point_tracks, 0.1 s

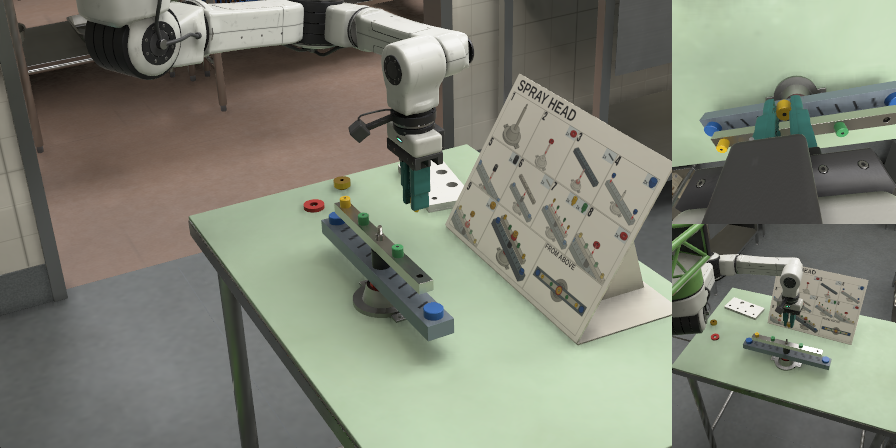R 127 -41 1685, 6 88 48, 41 41 -81, 17. Base. Camera 935, -6 -88 -47
0: (412.8, 127.5, 1.627)
1: (409.5, 192.6, 1.700)
2: (420.4, 201.7, 1.670)
base: (0.000, 0.000, 0.000)

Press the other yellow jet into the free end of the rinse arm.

0: (413.9, 136.8, 1.575)
1: (411.9, 204.9, 1.643)
2: (420.4, 212.1, 1.621)
